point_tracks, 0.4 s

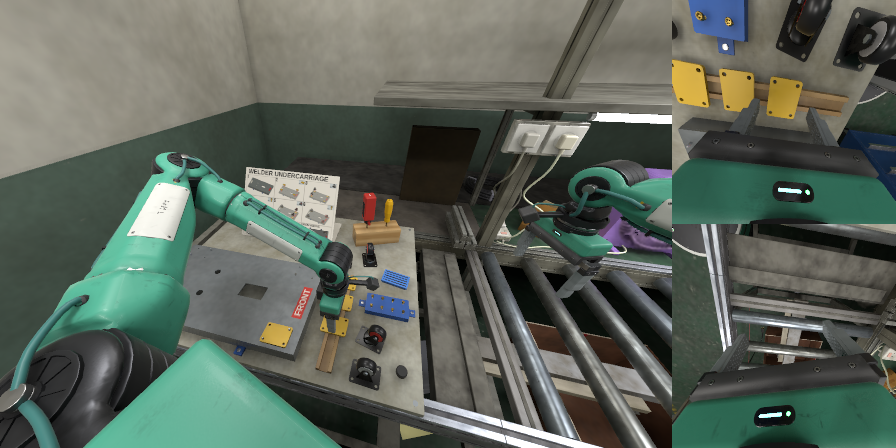R 452 101 496, 1 81 59, -8 -59 81, 110. L -1 253 622, 1 80 59, -25 58 -77, 70. Base. Camera 642, -1 -81 -59
0: (572.2, 225.4, 0.426)
1: (565.5, 293.4, 0.444)
2: (517.5, 248.8, 0.549)
10: (334.0, 286.5, 0.551)
11: (330.3, 329.3, 0.587)
12: (338.6, 300.3, 0.657)
base: (0.000, 0.000, 0.000)

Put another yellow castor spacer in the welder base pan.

0: (572.2, 225.4, 0.425)
1: (565.4, 293.4, 0.444)
2: (517.4, 248.7, 0.549)
10: (333.8, 286.3, 0.555)
11: (330.1, 328.7, 0.592)
12: (338.4, 300.0, 0.661)
